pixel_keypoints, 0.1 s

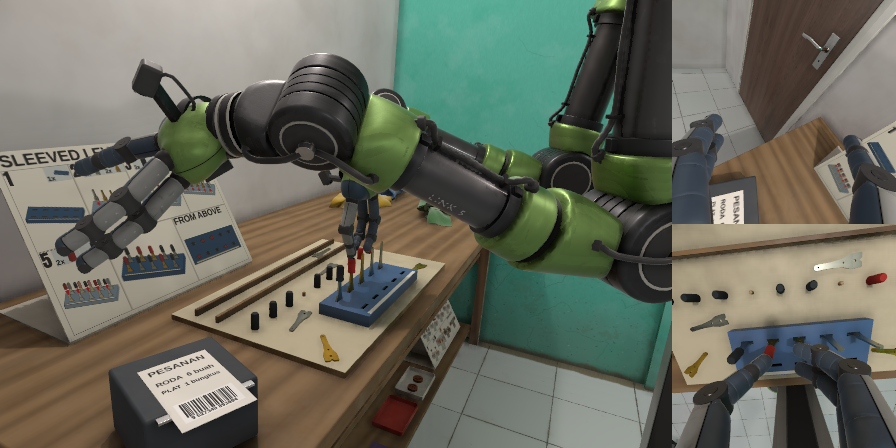R 38 38 823, -4 97 26, 47 -21 86, 23, tips 0 -22 147, 12 18 147, -12 18 146. L -233 -21 432, -86 50 -6, -38 -56 74, 126, tips 0 75 145, 12 -74 147, -12 -74 147. Base. Camera 364, 4 -96 -27

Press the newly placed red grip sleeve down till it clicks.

R523402508513506507525497511t500499501i500501500m500500500 L363371501i500500500 B500500500
